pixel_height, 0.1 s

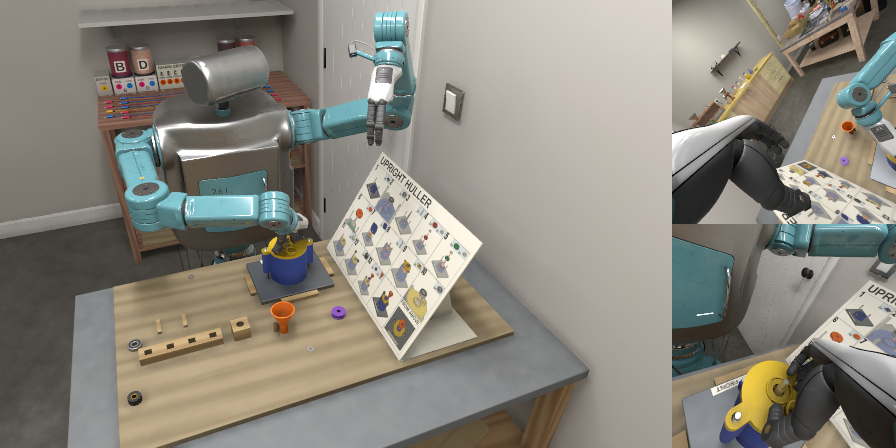R -113 761 1041, -20 97 16, 62 0 78, 30, tips 16 16 107, 16 78 108, 6 43 74. L 94 432 1020, 0 100 0, 14 0 99, 68, tips 15 -5 124, 23 -88 126, 7 -88 125. Base. Camera 881, 1 55 83, 100 -1 0

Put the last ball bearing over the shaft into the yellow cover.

R286241135500500500501t500500500i500500500m500501499 L375130449500500500501t500500500i500500500m500501500 B500500500
